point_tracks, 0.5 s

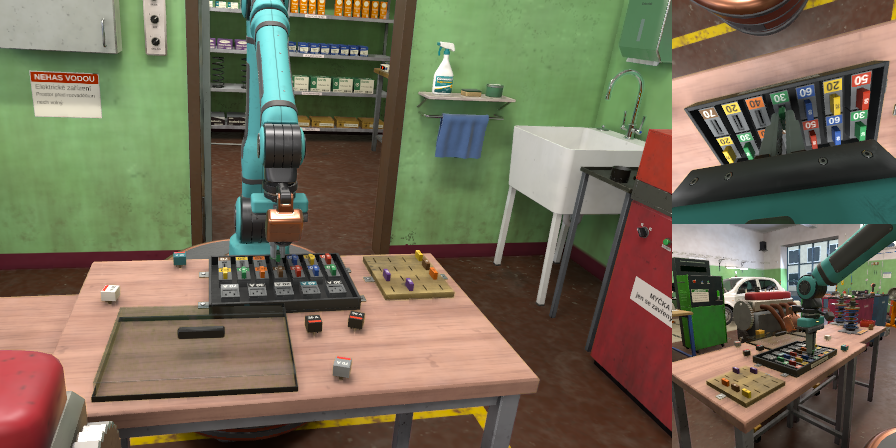R -121 56 1172, -7 93 37, 98 -1 22, 7. Camera 532, 7 -93 -36
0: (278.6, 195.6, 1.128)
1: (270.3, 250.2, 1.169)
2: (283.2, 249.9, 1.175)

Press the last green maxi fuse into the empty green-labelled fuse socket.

0: (278.2, 204.1, 1.134)
1: (271.6, 257.9, 1.177)
2: (281.1, 257.7, 1.181)
